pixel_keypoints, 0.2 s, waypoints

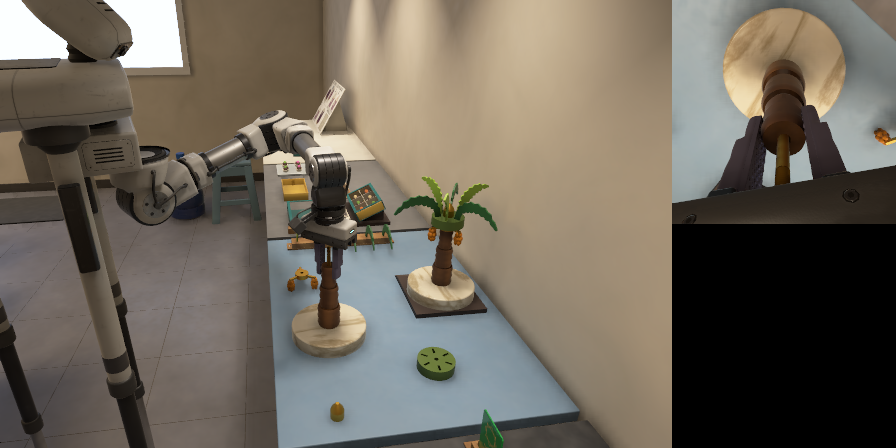R -16 99 1005, 0 91 41, -85 -22 49, 29. Base. Camera 674, 0 -91 -41

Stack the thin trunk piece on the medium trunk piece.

R492492500505574496479562504 B500500500
